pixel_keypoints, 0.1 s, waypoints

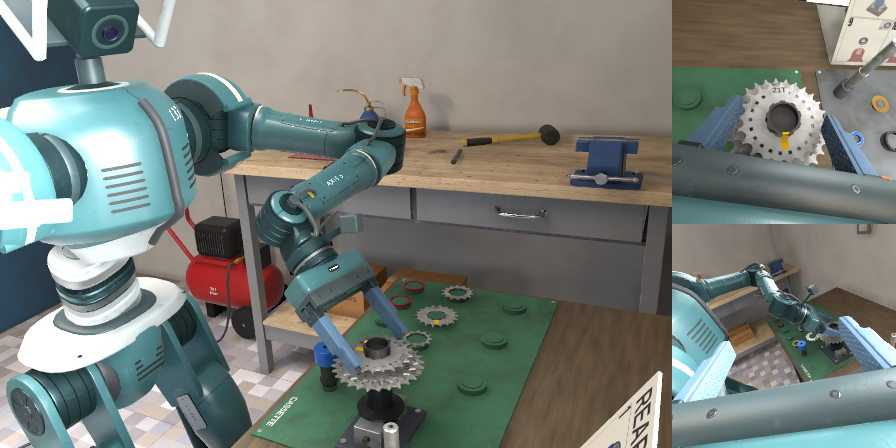R -285 -27 578, 74 -9 67, 67 26 -70, 110. L 50 152 769, 59 76 -27, -68 29 -67, 84. Base. Camera 536, -7 -94 -33

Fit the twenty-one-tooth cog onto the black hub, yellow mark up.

R096469500 L483574503514710508561662499 B500500500
